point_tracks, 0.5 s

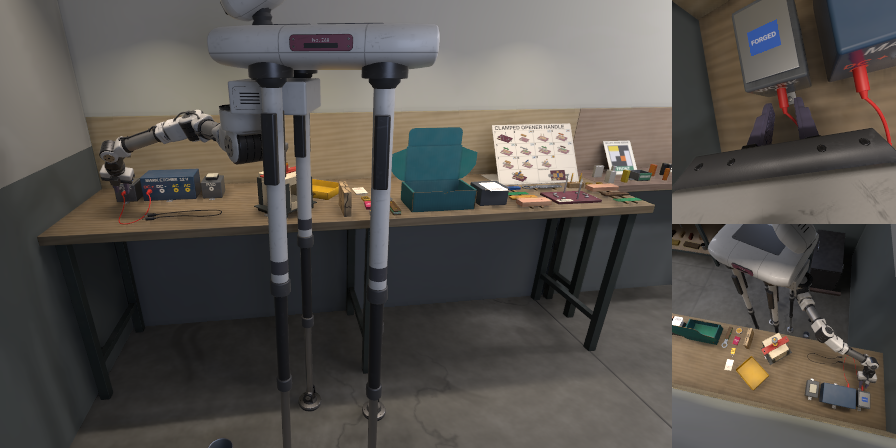R -886 -141 1658, -23 57 79, 97 11 20, 29. Base. Camera 1366, 0 -92 -38
0: (115.3, 169.3, 1.563)
1: (115.0, 188.1, 1.653)
2: (127.6, 189.6, 1.663)
base: (0.000, 0.000, 0.000)

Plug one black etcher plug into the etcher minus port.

0: (124.3, 164.0, 1.521)
1: (118.1, 185.6, 1.594)
2: (131.7, 185.6, 1.617)
